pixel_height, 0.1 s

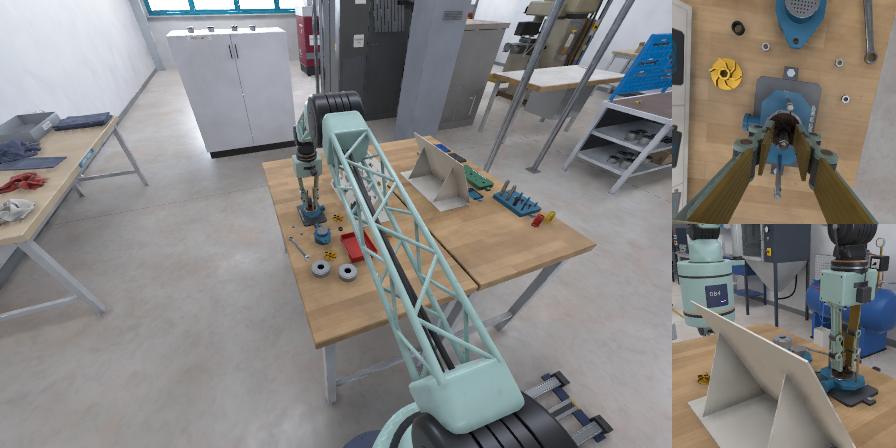R -128 771 1038, 0 100 0, -94 0 -33, 32. Camera 858, 0 66 75, 100 0 0

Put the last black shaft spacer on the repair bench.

R309201084500500500500
